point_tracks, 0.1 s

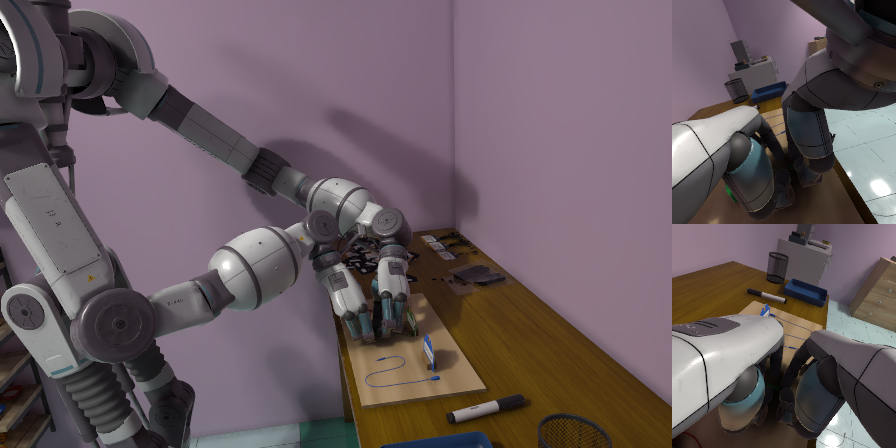R 67 243 1015, 34 85 39, 13 37 -92, 0, tips 23 48 134, 28 68 136, 9 56 79. L 95 239 1014, -19 98 7, -20 -10 98, 5, tips 24 -40 134, 26 -76 135, 9 -54 93. Base. Camera 535, -8 -96 -28
0: (347.3, 290.9, 0.968)
1: (364.9, 332.4, 1.024)
2: (366.7, 337.8, 1.006)
3: (0.023, 0.048, 0.134)
4: (0.028, 0.068, 0.136)
5: (0.009, 0.056, 0.079)
10: (389.9, 279.4, 1.006)
11: (377.3, 331.4, 1.026)
12: (380.6, 335.2, 1.002)
13: (0.024, -0.040, 0.134)
14: (0.026, -0.076, 0.135)
15: (0.009, -0.054, 0.093)
base: (0.000, 0.000, 0.000)

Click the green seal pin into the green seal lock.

0: (347.6, 291.3, 0.968)
1: (365.2, 332.7, 1.024)
2: (367.0, 338.2, 1.006)
3: (0.023, 0.050, 0.133)
4: (0.028, 0.066, 0.135)
5: (0.009, 0.056, 0.078)
10: (390.4, 278.0, 1.006)
11: (377.9, 330.2, 1.025)
12: (381.0, 333.7, 1.002)
13: (0.024, -0.042, 0.133)
14: (0.026, -0.074, 0.135)
15: (0.009, -0.054, 0.092)
